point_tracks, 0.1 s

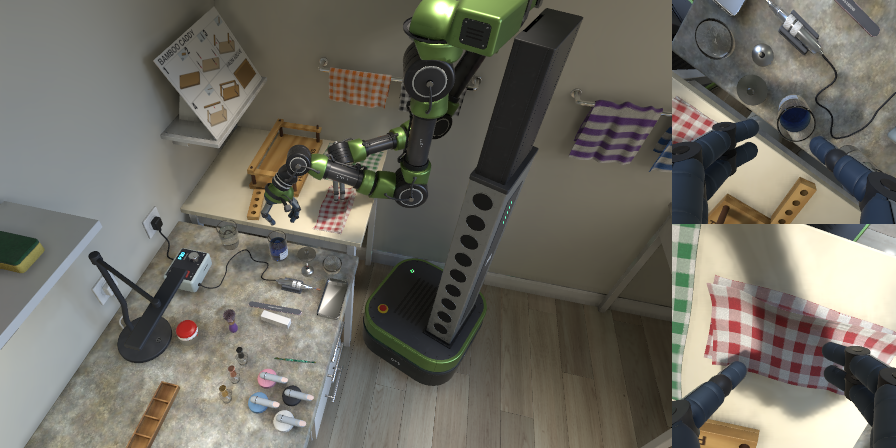R 5 -125 1692, 0 68 73, 12 72 -68, 68, tips 0 -42 146, 12 42 146, -12 43 147. L -175 -17 1460, 0 68 73, -94 25 -24, 45, tips 0 32 146, 12 -30 147, -12 -31 147. Base. Camera 1219, 0 -68 -73
0: (336.4, 165.2, 1.604)
1: (334.8, 182.2, 1.722)
2: (337.8, 197.9, 1.662)
3: (0.000, -0.042, 0.146)
4: (0.012, 0.042, 0.146)
5: (-0.012, 0.043, 0.147)
10: (277.8, 190.8, 1.372)
11: (271.5, 220.3, 1.452)
12: (290.8, 215.3, 1.467)
13: (0.000, 0.032, 0.146)
14: (0.012, -0.030, 0.147)
15: (-0.012, -0.031, 0.147)
base: (0.000, 0.000, 0.000)

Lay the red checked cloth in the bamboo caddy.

0: (335.7, 167.7, 1.601)
1: (335.8, 185.2, 1.716)
2: (335.5, 199.6, 1.661)
3: (0.000, -0.039, 0.146)
4: (0.012, 0.037, 0.146)
5: (-0.012, 0.038, 0.147)
10: (277.2, 190.8, 1.370)
11: (270.9, 220.4, 1.450)
12: (290.1, 215.4, 1.466)
14: (0.012, -0.031, 0.147)
